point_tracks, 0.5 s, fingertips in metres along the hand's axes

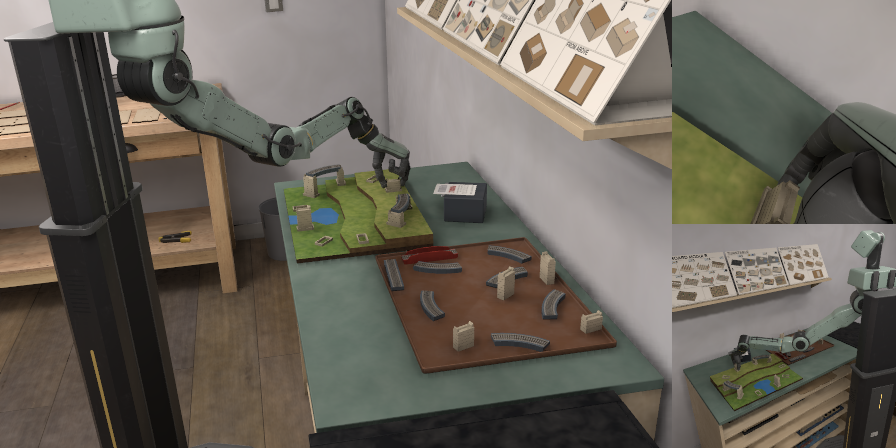R 169 -126 2182, 6 90 42, 99 -10 6, 19, tips 20 30 149, 20 83 150, 8 54 76, -14 51 67. Base. Camera 876, -6 -91 -42
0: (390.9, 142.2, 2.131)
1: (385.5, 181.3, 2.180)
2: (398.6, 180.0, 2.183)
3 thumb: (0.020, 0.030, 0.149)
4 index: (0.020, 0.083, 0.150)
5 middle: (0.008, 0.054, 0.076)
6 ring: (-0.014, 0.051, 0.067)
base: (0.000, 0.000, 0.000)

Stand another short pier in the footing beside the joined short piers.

0: (390.9, 142.5, 2.132)
1: (384.8, 181.6, 2.181)
2: (399.3, 180.3, 2.184)
3 thumb: (0.020, 0.027, 0.149)
4 index: (0.020, 0.087, 0.150)
5 middle: (0.008, 0.053, 0.077)
